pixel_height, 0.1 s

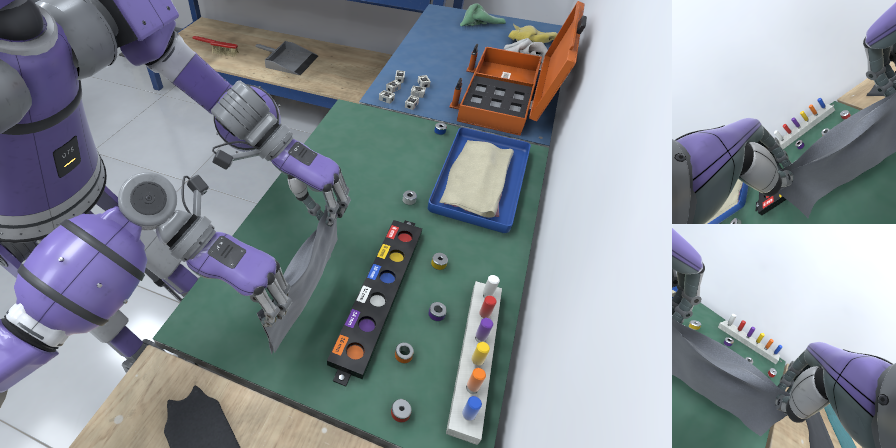R -97 573 377, 22 97 -9, 89 -24 -38, 0, tips 16 42 121, 21 57 124, 4 58 124, -13 56 121. L -20 573 555, 22 97 -9, -89 24 38, 0, tips 16 -42 123, 21 -57 125, 4 -57 124, -13 -53 122. Base. Camera 731, 0 73 68, 100 0 0

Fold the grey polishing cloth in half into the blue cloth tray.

R269303158500500500499t500502499i500498499m500500500r500501500 L324215158500500500499t500494498i500506498m500501500r500500500 B503515500
